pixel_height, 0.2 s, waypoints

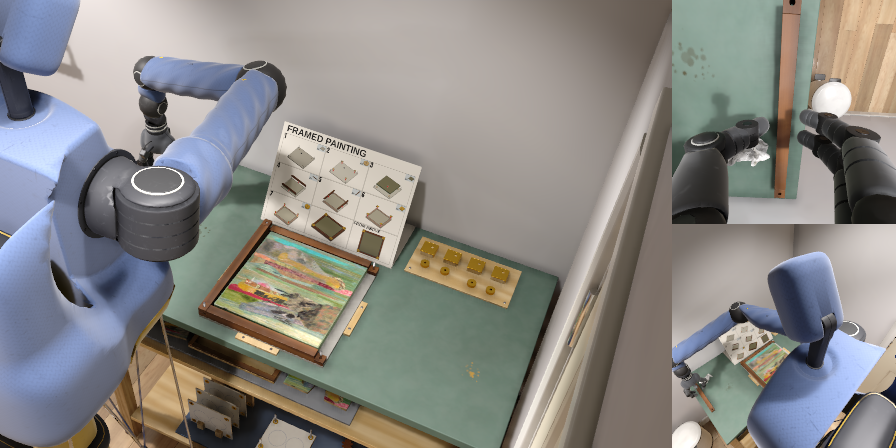R -440 1493 1706, 0 100 -1, -90 0 43, 38, tips 0 -31 177, 15 29 178, -15 29 178. Base. Camera 1571, 3 70 72, 100 -5 0

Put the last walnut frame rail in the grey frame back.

R168174067501500500501t500500500i500500500m500500500
